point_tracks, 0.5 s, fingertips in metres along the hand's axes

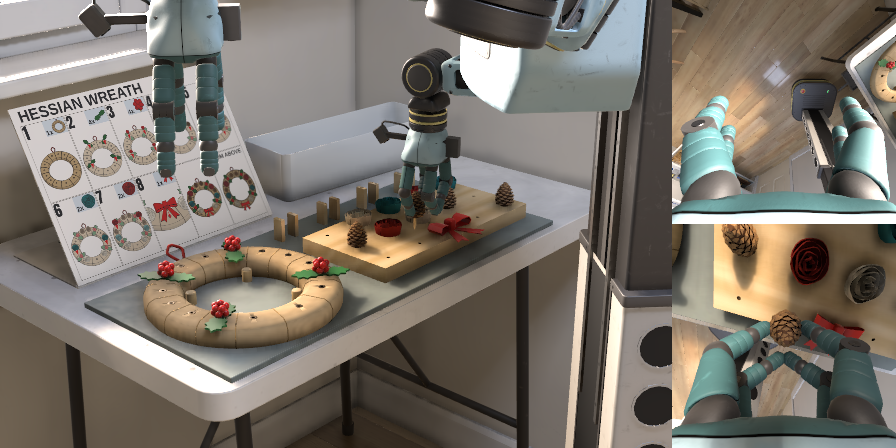R 144 -27 1799, 1 93 38, 44 -34 83, 27, tips 18 -20 130, 19 23 131, -19 5 126, -19 -6 126. L -132 -78 1031, 1 93 38, -5 -37 93, 112, tips 19 66 131, 19 -66 131, -19 -66 131, -19 66 131. Base. Camera 754, -1 -93 -37
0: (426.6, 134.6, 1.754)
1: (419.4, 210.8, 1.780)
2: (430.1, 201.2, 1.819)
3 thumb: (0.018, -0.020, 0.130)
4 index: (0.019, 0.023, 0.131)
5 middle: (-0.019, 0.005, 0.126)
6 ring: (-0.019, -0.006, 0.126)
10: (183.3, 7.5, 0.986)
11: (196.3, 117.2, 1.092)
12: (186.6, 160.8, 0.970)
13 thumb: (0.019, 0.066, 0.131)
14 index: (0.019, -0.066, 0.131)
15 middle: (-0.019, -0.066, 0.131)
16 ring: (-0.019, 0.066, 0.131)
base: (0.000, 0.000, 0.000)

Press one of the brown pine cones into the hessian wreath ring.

0: (358.8, 133.4, 1.686)
1: (354.6, 211.1, 1.718)
2: (363.1, 204.3, 1.744)
3 thumb: (0.018, -0.006, 0.125)
4 index: (0.019, 0.000, 0.122)
5 middle: (-0.019, -0.001, 0.123)
6 ring: (-0.019, 0.000, 0.123)
10: (182.5, 7.6, 0.986)
11: (195.7, 117.3, 1.092)
12: (186.0, 161.0, 0.970)
